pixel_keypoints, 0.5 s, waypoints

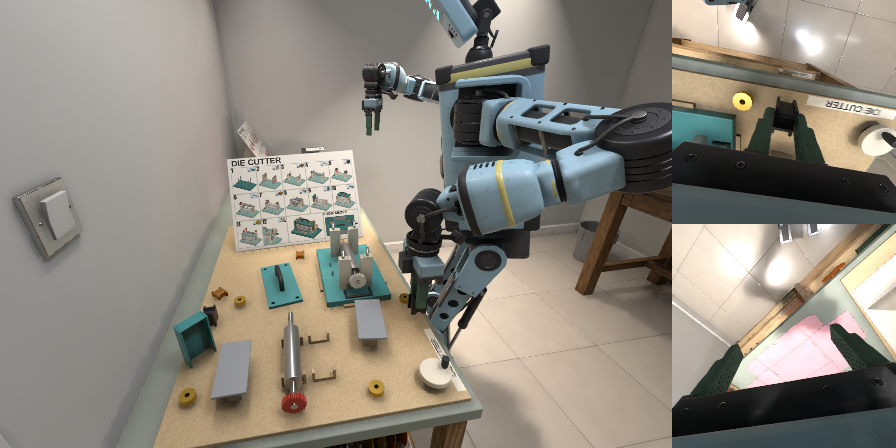R 151 -384 1278, 3 90 43, -36 42 -83, 110. L 180 161 687, 3 90 44, 11 43 -90, 25. Base. Camera 1359, -3 -90 -43

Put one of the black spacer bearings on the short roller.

R536311500 L573459456572544467567532452 B500500500
